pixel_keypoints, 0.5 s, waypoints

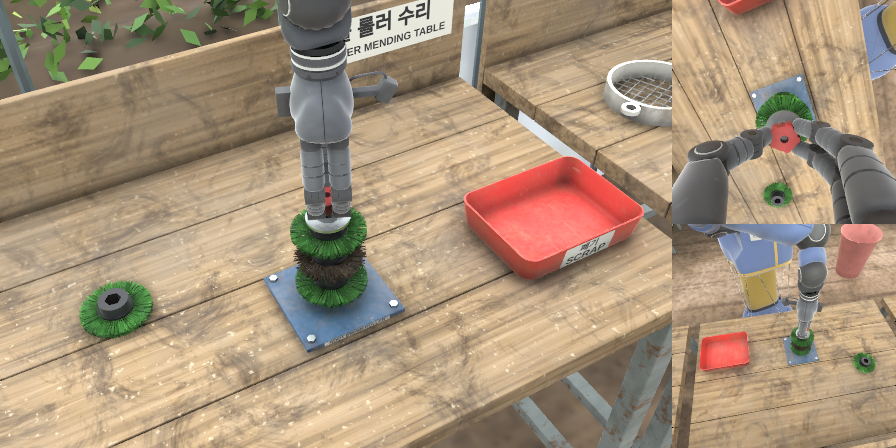R -11 -37 879, 4 74 67, 7 67 -74, 22, tips 0 -24 176, 15 20 177, -15 20 177. Base. Camera 746, -4 -74 -67

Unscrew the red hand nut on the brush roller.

R483333497478450486497460510t500514495i500492498m500494498 B500500500
